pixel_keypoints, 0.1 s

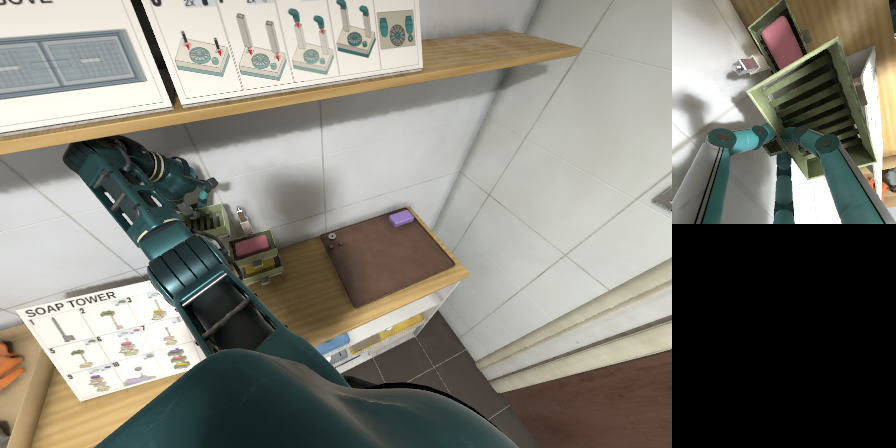R -367 -34 627, -6 55 84, -60 65 -47, 14, tips 0 -19 151, 5 3 151, -18 11 151. Base. Head 45 49. Camera 1603, 0 -66 -75

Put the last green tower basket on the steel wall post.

R343424511369469504362476515t500523486i478486482m530484479 B500500500
